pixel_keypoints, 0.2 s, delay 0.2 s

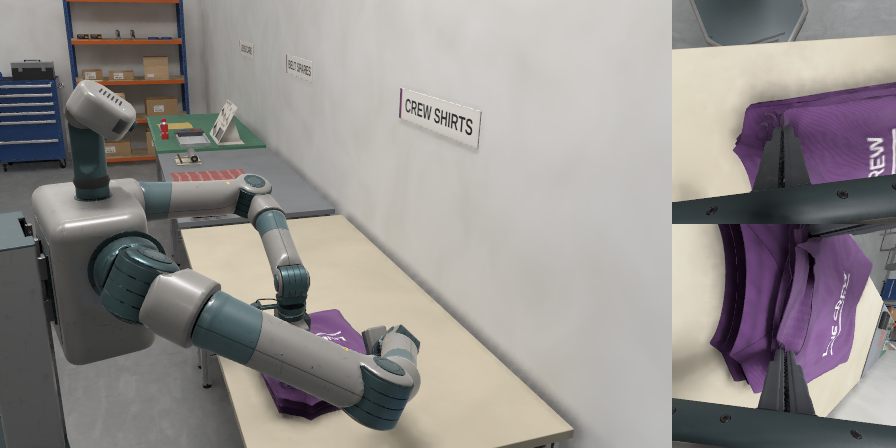R 61 361 1594, -31 37 88, -24 -92 31, 2. L -114 370 1557, -5 92 39, -38 -38 84, 3. Base. Camera 1750, 1 -94 -33

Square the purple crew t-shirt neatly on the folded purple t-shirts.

R540699500524715501523707499 L454660498453718497455724501 B500500500
